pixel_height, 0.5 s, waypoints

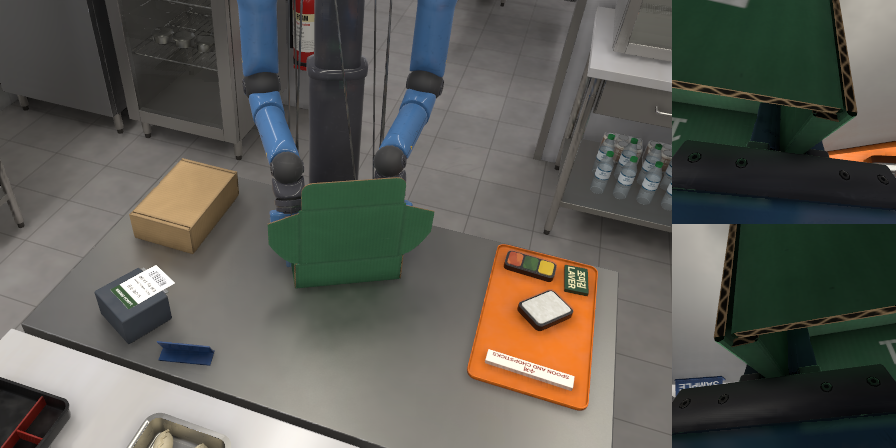R -69 1083 1106, 8 87 -49, 99 0 15, 13. L 173 1084 1144, 8 87 -48, 99 -1 16, 14. Base. Camera 1111, 2 66 75, 100 -3 0

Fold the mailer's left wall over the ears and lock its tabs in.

R292260027500500500514 L392251027498500500516 B500500500
